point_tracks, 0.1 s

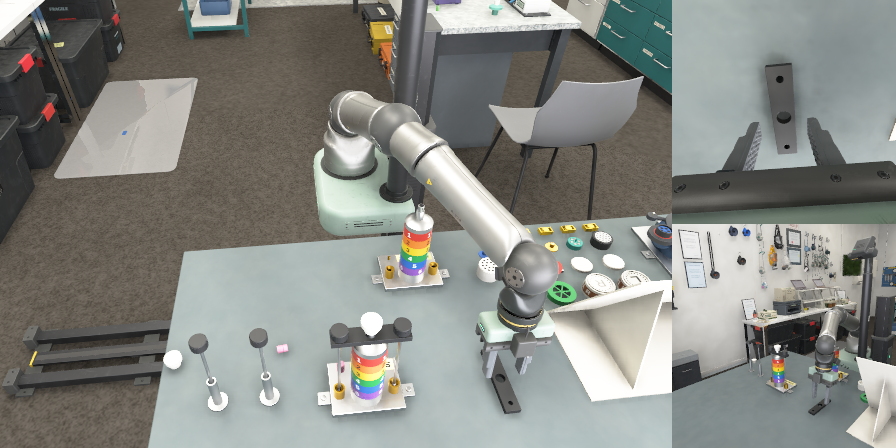R 296 253 838, 2 83 55, 99 -8 8, 50. Camera 789, 0 -75 -66
0: (516.3, 317.2, 0.771)
1: (484.0, 368.5, 0.835)
2: (522.3, 364.5, 0.841)

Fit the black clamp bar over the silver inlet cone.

0: (512.6, 324.7, 0.786)
1: (481.2, 374.6, 0.850)
2: (518.9, 370.5, 0.855)
